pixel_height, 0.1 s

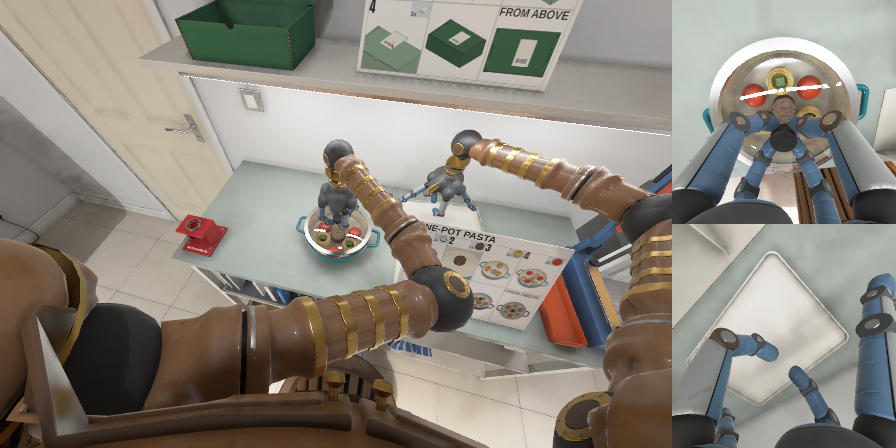R 378 707 590, 0 100 0, 14 0 99, 27, tips 0 -24 163, 137 0 165, 0 23 163, -143 0 160. L 5 685 513, 0 100 0, 93 0 37, 26, tips 0 23 178, 23 0 178, 0 -23 178, -22 0 178. Base. Camera 818, 0 81 58, 100 0 0

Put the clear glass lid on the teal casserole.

R433206111500500500501t500500500i506500495m500500500r497500497 L337218135500500500485t500487493i480500489m500520489r519500489 B500500500
